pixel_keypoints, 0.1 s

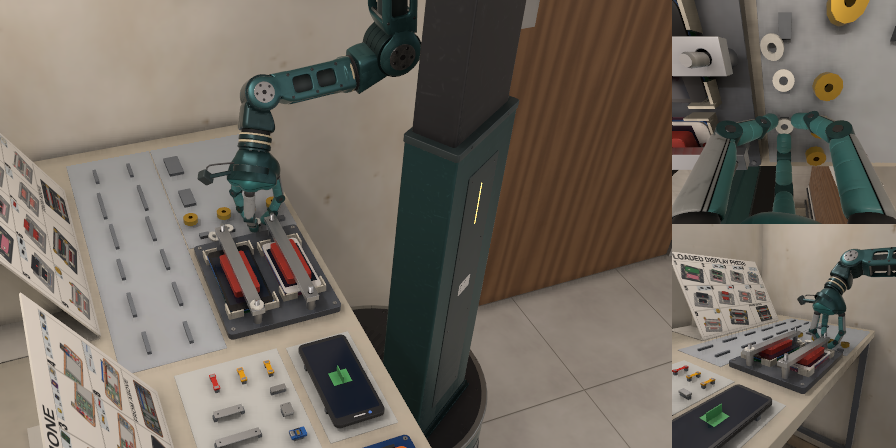R -153 -10 1608, -3 78 63, 14 -62 77, 18, tips 0 -17 153, 16 9 153, -14 8 153. Base. Camera 1030, 3 -77 -63

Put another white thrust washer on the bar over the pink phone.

R417415500418497504421486497t500502499i498499499m503499498 B500500500
